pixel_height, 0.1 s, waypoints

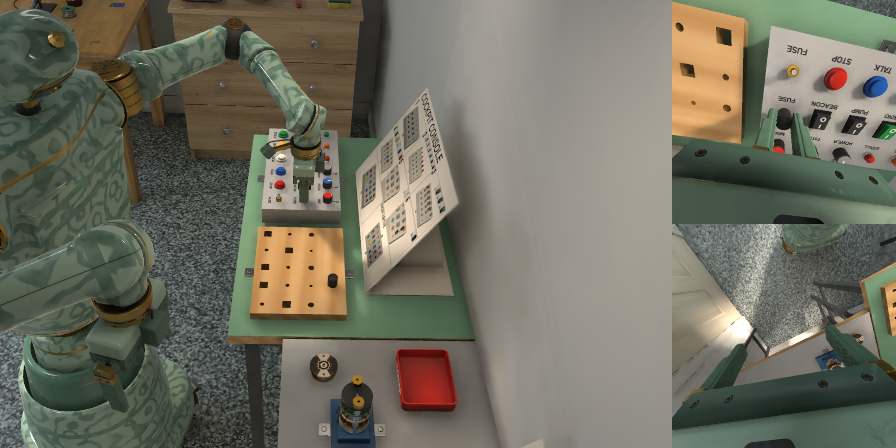R -224 709 473, 0 100 0, 26 0 97, 110. L -25 922 1102, 0 100 1, 2 -1 100, 20. Base. Camera 969, 4 68 73, 100 -5 0

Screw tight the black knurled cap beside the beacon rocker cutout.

R141364259 L303193047500609502497 B500500500
